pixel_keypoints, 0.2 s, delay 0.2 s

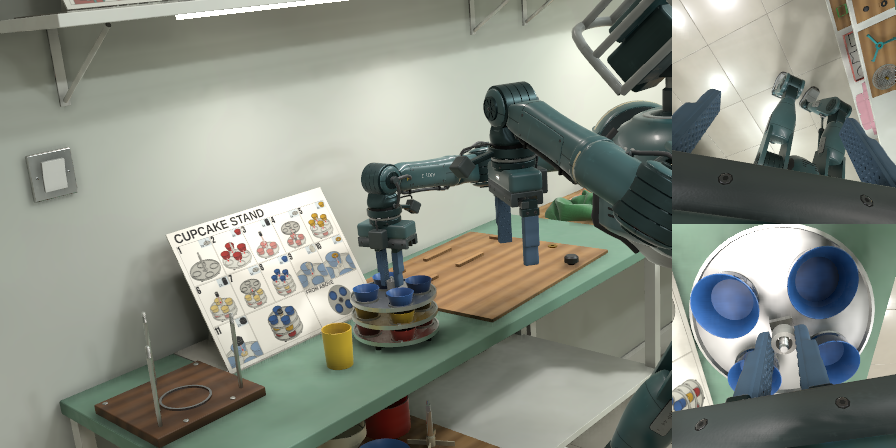R 113 112 1746, 12 96 24, 83 4 -56, 21. L 269 31 1283, 10 96 26, -12 -24 96, 110. Base. Camera 689, -10 -96 -26

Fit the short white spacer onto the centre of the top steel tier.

R548500501548584499561586502 B500500500
